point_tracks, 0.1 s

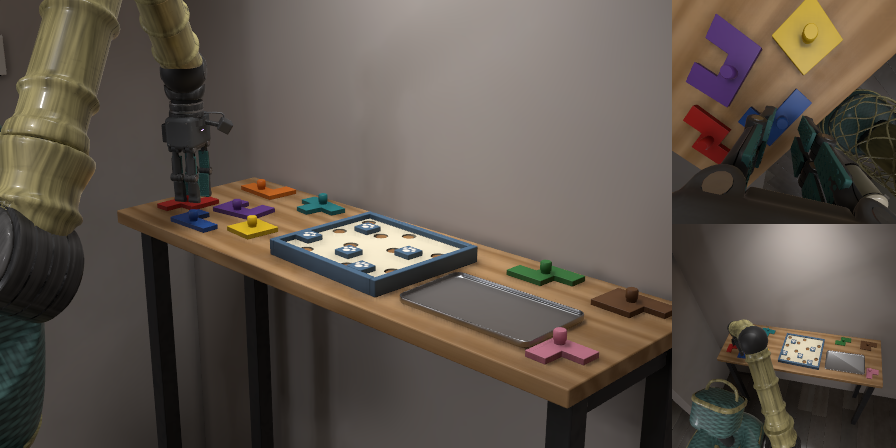R -275 -66 1905, 3 95 31, -35 30 -89, 32. Base. Camera 597, -1 -95 -31
0: (187.1, 127.5, 1.868)
1: (198.2, 185.1, 1.928)
2: (185.4, 192.4, 1.882)
base: (0.000, 0.000, 0.000)

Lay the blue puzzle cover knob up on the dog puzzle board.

0: (184.7, 127.4, 1.868)
1: (195.4, 185.0, 1.929)
2: (182.5, 192.3, 1.882)
